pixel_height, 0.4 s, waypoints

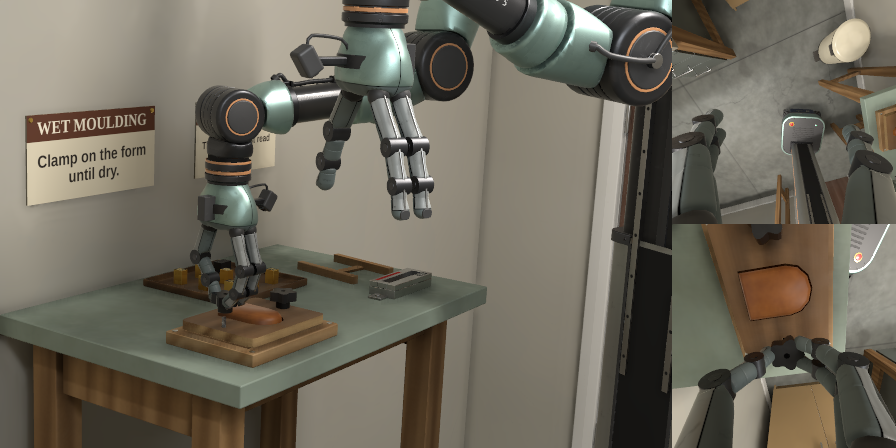R -129 390 1420, 0 100 0, 77 0 -64, 19, tips 0 -17 145, 12 18 146, -12 19 146. L 36 174 1018, 0 100 0, -51 0 86, 126, tips 0 75 145, 12 -74 147, -12 -74 147. Base. Camera 469, 1 20 98, 100 -5 0

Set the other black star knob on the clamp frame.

R223299069500500500485t500517493i500485494m500487496 L365187295500500500500 B500500500
